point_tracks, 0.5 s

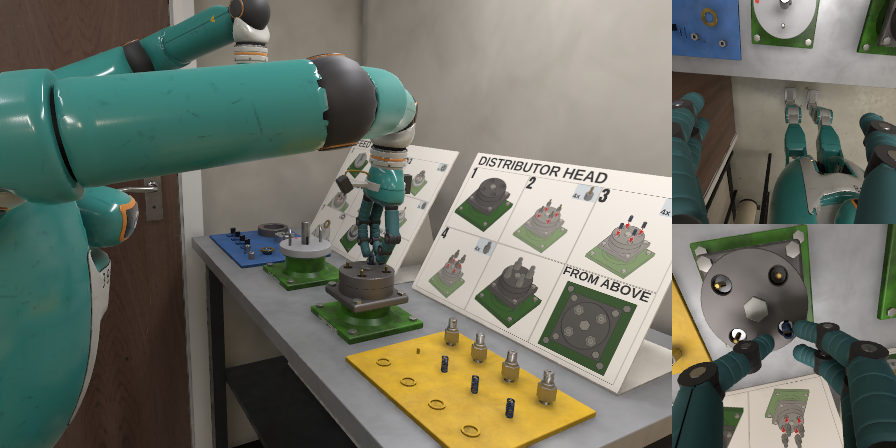R 69 46 849, -9 95 30, -37 -31 87, 15, tips 0 -17 145, 12 16 147, -12 15 147. L -156 -146 934, -2 97 24, 49 22 -85, 126, tips 0 75 145, 12 -74 147, -12 -74 147. Base. Camera 355, 2 -97 -23
0: (384.2, 181.2, 0.813)
1: (380.5, 253.9, 0.834)
2: (371.3, 246.4, 0.865)
3: (0.000, -0.017, 0.145)
4: (0.012, 0.016, 0.147)
5: (-0.012, 0.015, 0.147)
10: (250.1, 78.0, 0.906)
11: (265.7, 148.5, 0.872)
12: (238.5, 141.8, 0.996)
13: (0.000, 0.075, 0.145)
14: (0.012, -0.074, 0.147)
15: (-0.012, -0.074, 0.147)
base: (0.000, 0.000, 0.000)

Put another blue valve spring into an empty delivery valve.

0: (414.4, 184.5, 0.723)
1: (411.6, 266.4, 0.741)
2: (399.8, 258.0, 0.773)
10: (250.1, 77.9, 0.905)
11: (265.7, 148.4, 0.872)
12: (238.5, 141.7, 0.996)
